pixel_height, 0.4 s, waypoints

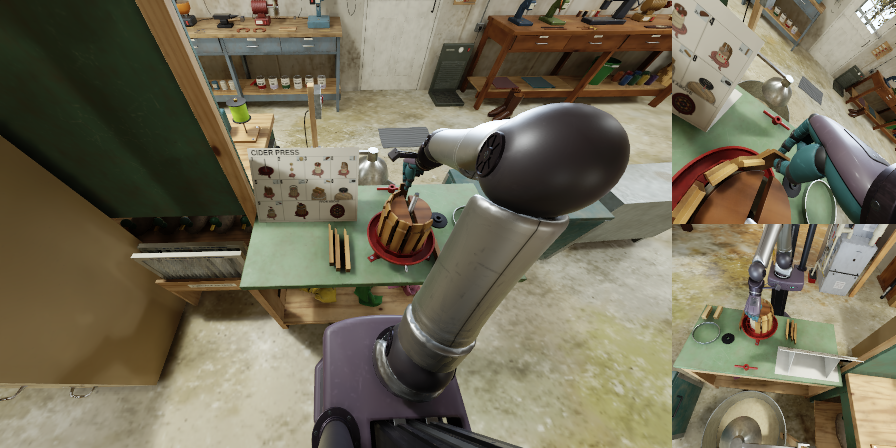R 237 533 555, 2 100 -9, -1 9 100, 0, tips 15 36 124, 16 56 125, 6 45 63, -10 43 56, -22 42 51. Base. Camera 773, 0 81 59, 100 0 0

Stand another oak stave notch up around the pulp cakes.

R407188234505501503500t500499500i500501500m500500500r500500500l500500500 B500500500
